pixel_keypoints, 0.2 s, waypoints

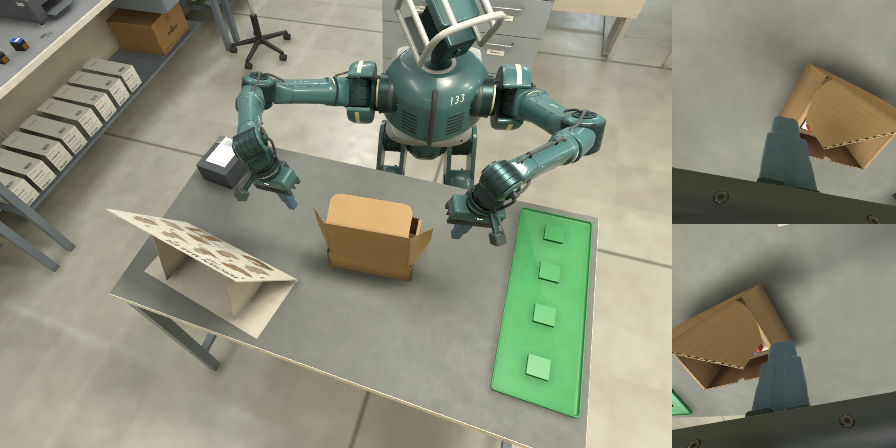R -111 -51 1066, 35 57 74, -81 -21 54, 0. L 278 21 975, -15 49 86, -99 -10 -12, 0. Base. Camera 1059, -9 -55 -83

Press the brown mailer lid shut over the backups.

R433424497464476486447467508 L641474498605513495629516502 B500500500
